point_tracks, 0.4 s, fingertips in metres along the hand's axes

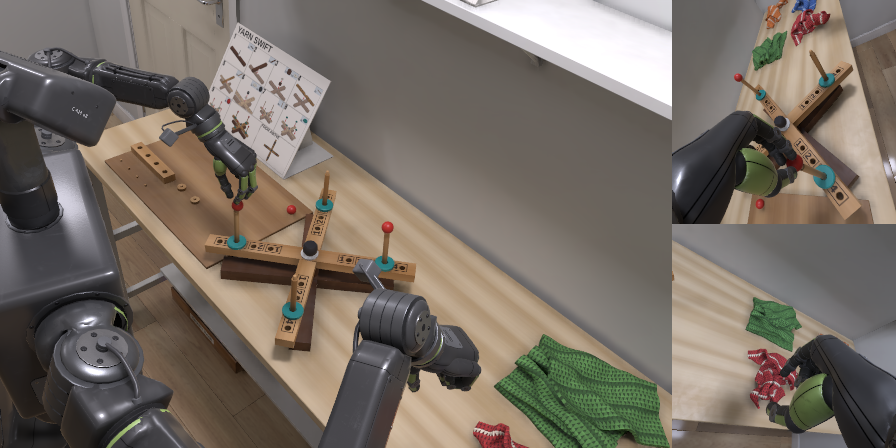R 135 219 824, -10 73 67, 90 -22 37, 22, tips 15 21 124, 15 73 125, 7 44 74, -9 40 66, -21 39 59. L -215 -62 1228, -9 73 68, -92 -32 21, 6, tips 15 -36 124, 24 -57 126, 6 -58 126, -10 -40 66, -21 -39 59. Base. Camera 1023, 9 -73 -67
0: (449.3, 324.9, 0.743)
1: (417.2, 381.5, 0.816)
2: (442.1, 372.3, 0.832)
3 thumb: (0.015, 0.021, 0.124)
4 index: (0.015, 0.073, 0.125)
5 middle: (0.007, 0.044, 0.074)
6 ring: (-0.009, 0.040, 0.066)
7 little: (-0.021, 0.039, 0.059)
10: (232.0, 147.5, 1.147)
11: (228.1, 192.0, 1.231)
12: (239.0, 195.7, 1.225)
13 thumb: (0.015, -0.036, 0.124)
14 index: (0.024, -0.057, 0.126)
15 middle: (0.006, -0.058, 0.126)
16 ring: (-0.010, -0.040, 0.066)
17 little: (-0.021, -0.039, 0.059)
base: (0.000, 0.000, 0.000)

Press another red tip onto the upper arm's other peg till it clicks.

0: (449.4, 325.0, 0.743)
1: (417.3, 381.5, 0.816)
2: (442.0, 372.3, 0.832)
3 thumb: (0.016, 0.022, 0.124)
7 little: (-0.022, 0.039, 0.059)
10: (229.9, 151.0, 1.154)
11: (227.4, 195.4, 1.237)
12: (235.7, 198.3, 1.233)
13 thumb: (0.015, -0.041, 0.124)
14 index: (0.024, -0.052, 0.126)
15 middle: (0.006, -0.053, 0.126)
16 ring: (-0.010, -0.041, 0.065)
17 little: (-0.021, -0.039, 0.060)
